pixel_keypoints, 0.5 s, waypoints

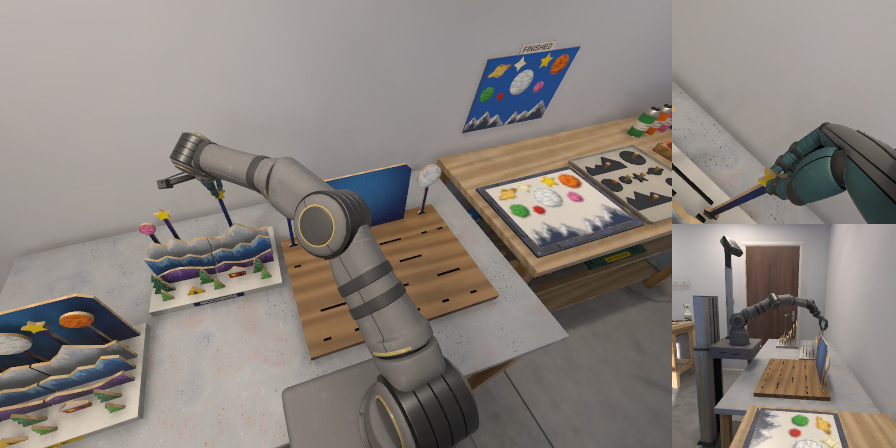R -300 -80 766, 0 65 76, -26 -73 63, 1, tips 12 32 105, 18 46 105, 3 47 105. Base. Head -18 49. Camera 760, 0 -66 -75

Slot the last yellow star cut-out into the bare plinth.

R365398494380458500380453493t501513495i499491497m500497499 B500500500
